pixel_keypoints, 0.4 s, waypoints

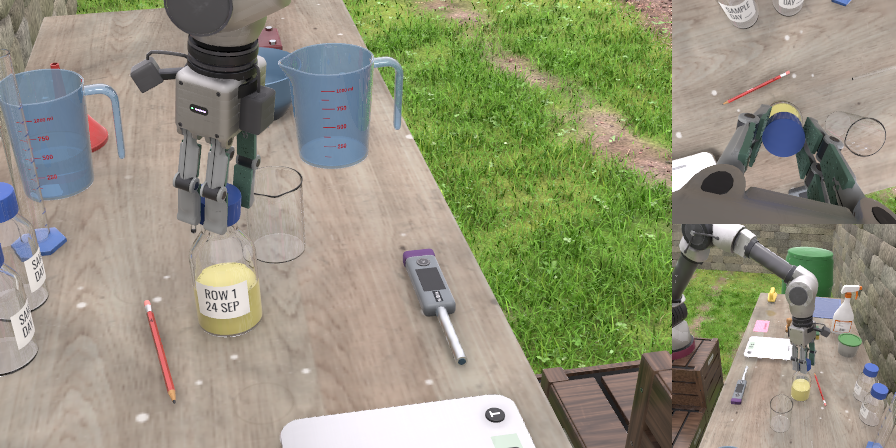R -119 -26 926, -11 82 57, 40 -49 78, 44. Camera 608, -3 -85 -52

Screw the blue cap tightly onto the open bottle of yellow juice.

R369313516370492517392460501
